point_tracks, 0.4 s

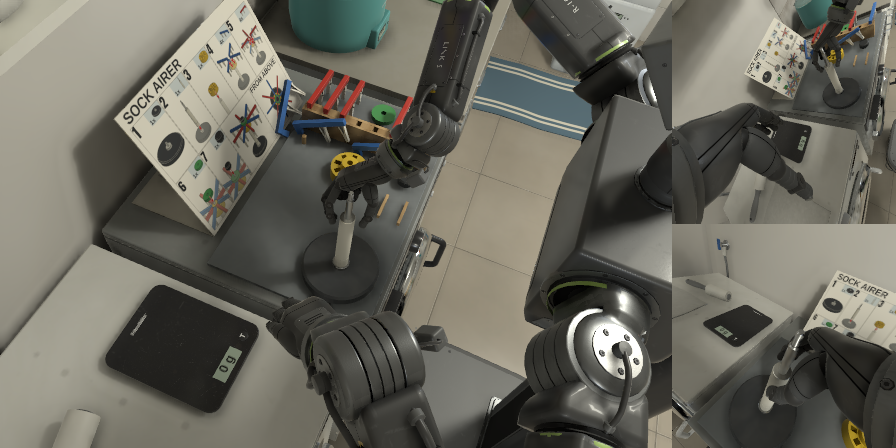R 20 -8 910, -15 83 53, -98 -21 6, 37, tips 12 15 104, 20 64 105, 6 64 105, -8 34 55, -18 32 50. L -19 144 617, -3 61 79, 51 69 -51, 81, tips 13 10 103, 18 -89 104, 3 -90 105, -11 -90 102, -24 -88 86. Base. Camera 939, 7 -55 -83
0: (359.6, 153.3, 0.846)
1: (363.9, 221.8, 0.908)
2: (330.6, 214.6, 0.911)
3: (0.012, 0.015, 0.104)
4: (0.020, 0.064, 0.105)
5: (0.006, 0.064, 0.105)
6: (-0.008, 0.034, 0.055)
7: (-0.018, 0.032, 0.050)
10: (319.2, 297.3, 0.522)
11: (341.1, 388.1, 0.591)
12: (297.4, 315.8, 0.643)
13: (0.013, 0.010, 0.103)
14: (0.018, -0.089, 0.104)
15: (0.003, -0.090, 0.105)
16: (-0.011, -0.090, 0.102)
17: (-0.024, -0.088, 0.086)
base: (0.000, 0.000, 0.000)

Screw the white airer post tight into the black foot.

0: (357.5, 153.4, 0.851)
1: (363.9, 221.2, 0.913)
2: (330.4, 216.0, 0.914)
5: (0.005, 0.064, 0.105)
7: (-0.018, 0.033, 0.050)
10: (318.7, 297.9, 0.522)
11: (340.7, 388.7, 0.591)
12: (297.0, 316.4, 0.643)
